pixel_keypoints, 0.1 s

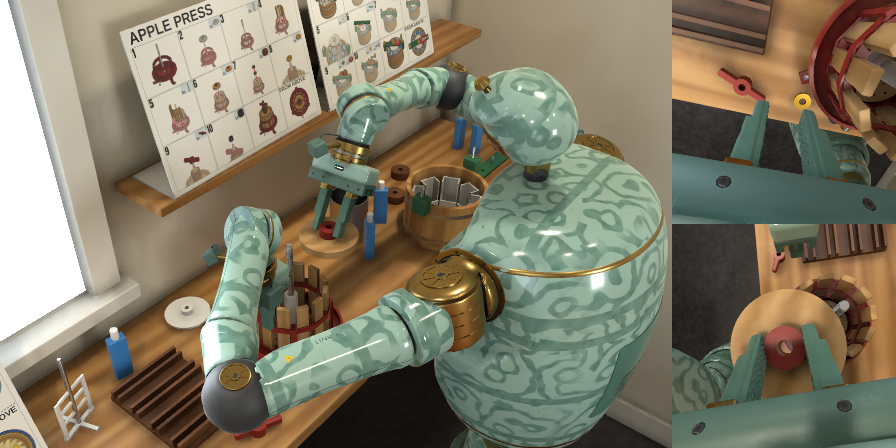R -13 5 1247, -28 94 17, -84 -33 44, 33. L -132 181 1233, -1 81 59, 63 -45 63, 28. Base. Camera 1057, 1 -81 -59

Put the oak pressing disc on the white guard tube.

R505405502496508504475496500 L420575500 B500500500
